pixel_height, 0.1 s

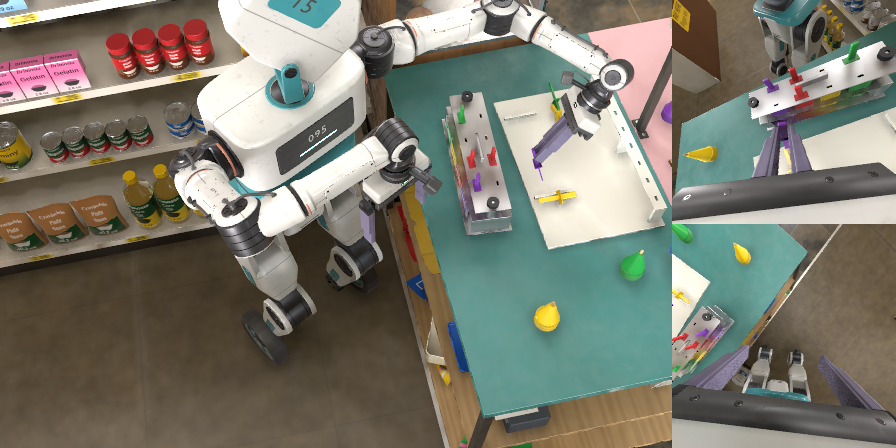R 42 1361 809, 0 100 0, -76 0 -64, 128. L 399 1553 1085, -54 82 -21, -2 24 97, 15. Base. Camera 1728, -5 86 50, 100 6 0

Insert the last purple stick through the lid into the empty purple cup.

R394215367500500500500 L528152193516497527495 B500500500
